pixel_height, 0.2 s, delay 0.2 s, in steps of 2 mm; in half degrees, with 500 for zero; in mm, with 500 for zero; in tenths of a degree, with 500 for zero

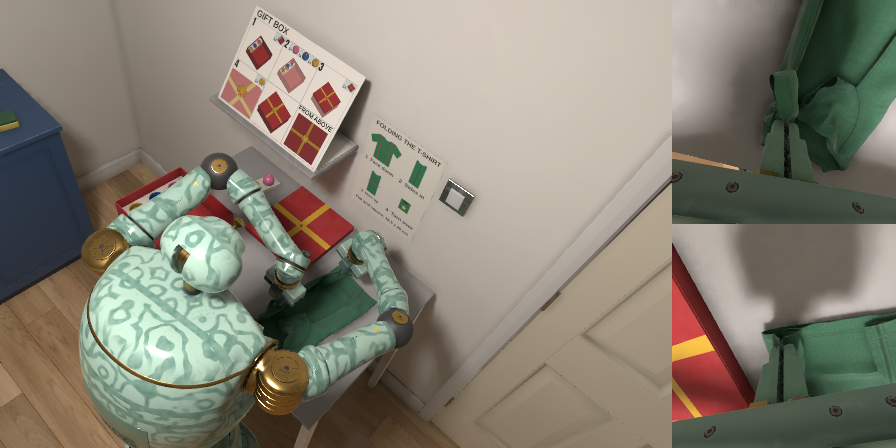R 236 1278 866, -17 96 21, 63 27 -73, 3. L 43 1213 699, -7 100 7, 73 10 -68, 3. Base. Camera 2097, 13 77 63, 99 -16 0

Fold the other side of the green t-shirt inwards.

R345272407508500507498 L286310434505486502499 B500500500
